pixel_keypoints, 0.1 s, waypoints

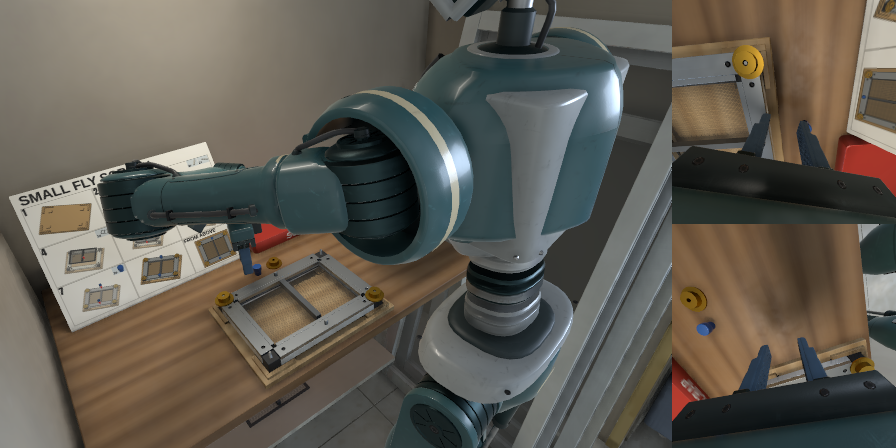R 92 41 1005, 4 84 54, 49 46 -74, 38. L -201 86 957, 4 84 54, -34 -49 80, 38. Base. Camera 1479, -4 -84 -54

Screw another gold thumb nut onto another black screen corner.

R537439552527499540545508558 L413477527414536519428551532 B500500500
